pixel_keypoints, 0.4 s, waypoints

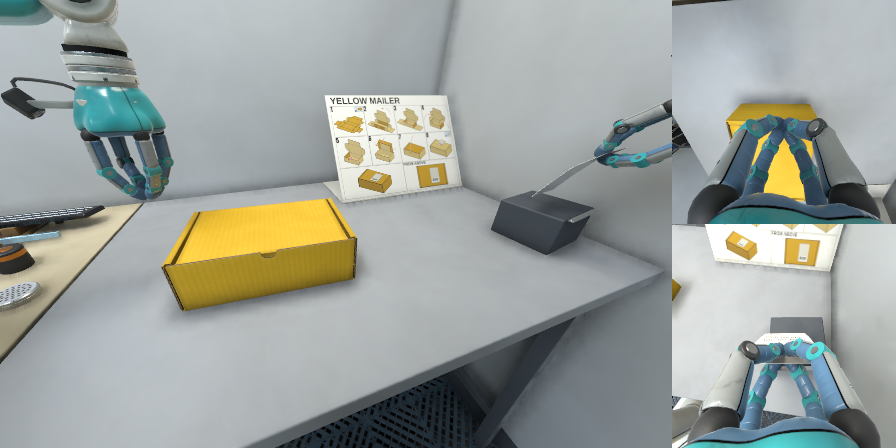R 422 -109 364, -34 27 90, 84 51 17, 1, tips 0 -7 121, 7 0 121, 0 8 120, -8 0 120. L -268 -49 332, -3 88 47, -87 -25 42, 1, tips 0 7 123, 8 0 123, 0 -7 123, -7 0 123. Base. Head 0 29. Camera 1084, 0 -88 -48

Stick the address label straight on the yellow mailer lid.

R867305474731391484738399481t500504498i492500495m500495498r505500498 L283305513314445508320448514t500497498i495500497m500505497r506500497 B500500500 E499500
